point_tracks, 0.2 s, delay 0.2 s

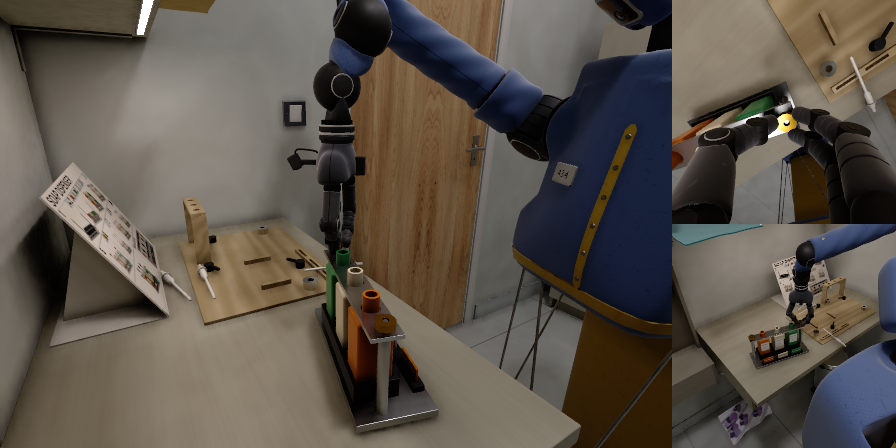R 1 28 664, 0 95 32, 20 -31 93, 14, tips 0 -19 176, 15 19 177, -15 16 177. Base. Camera 401, 0 -95 -31
0: (335.7, 173.7, 0.626)
1: (333.5, 241.4, 0.649)
2: (337.2, 235.0, 0.680)
3: (0.000, -0.019, 0.176)
4: (0.015, 0.019, 0.177)
5: (-0.015, 0.016, 0.177)
base: (0.000, 0.000, 0.000)

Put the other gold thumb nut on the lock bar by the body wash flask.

0: (333.3, 174.0, 0.627)
1: (329.2, 239.3, 0.660)
2: (338.4, 237.1, 0.670)
3: (0.000, -0.010, 0.173)
4: (0.015, 0.013, 0.175)
5: (-0.015, 0.010, 0.175)
